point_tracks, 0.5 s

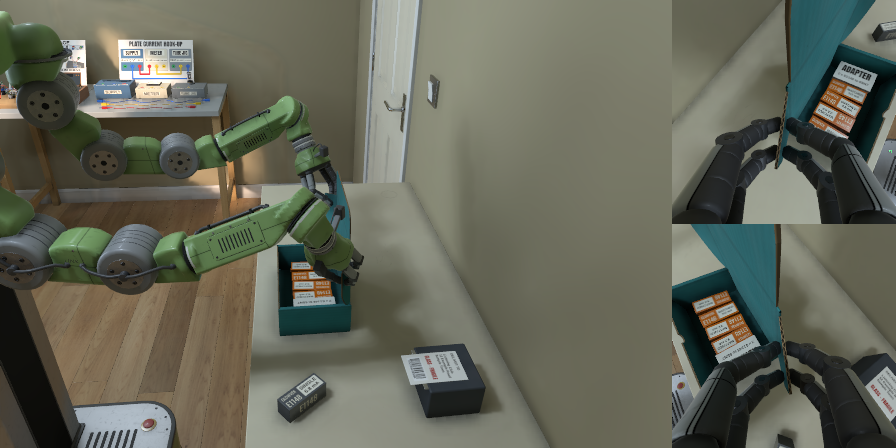R 19 102 1038, 30 46 83, 91 13 -40, 0, tips 18 -9 147, 18 6 146, -18 9 147, -18 -7 146. L -19 -60 1312, 40 91 7, -79 38 -47, 0, tips 18 8 146, 18 -8 146, -18 -10 147, -18 5 146. Base. Camera 1604, 2 -86 -50
0: (326.0, 247.2, 0.938)
1: (339.7, 270.5, 1.042)
2: (348.3, 272.1, 1.034)
3: (0.018, -0.009, 0.147)
4: (0.018, 0.006, 0.146)
5: (-0.018, 0.009, 0.147)
6: (-0.018, -0.007, 0.146)
10: (309.9, 159.0, 1.305)
11: (325.0, 201.8, 1.308)
12: (331.0, 199.1, 1.317)
13: (0.018, 0.008, 0.146)
14: (0.018, -0.008, 0.146)
15: (-0.018, -0.010, 0.147)
16: (-0.018, 0.005, 0.146)
base: (0.000, 0.000, 0.000)

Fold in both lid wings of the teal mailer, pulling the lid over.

0: (301.7, 242.8, 0.964)
1: (328.7, 266.1, 1.058)
2: (334.6, 270.6, 1.044)
3: (0.019, -0.003, 0.144)
4: (0.018, 0.001, 0.144)
5: (-0.018, 0.000, 0.144)
6: (-0.018, -0.004, 0.145)
10: (293.6, 167.2, 1.278)
11: (317.8, 206.7, 1.290)
12: (321.2, 203.5, 1.305)
13: (0.018, 0.004, 0.145)
14: (0.018, -0.003, 0.144)
15: (-0.018, -0.002, 0.143)
16: (-0.018, 0.001, 0.144)
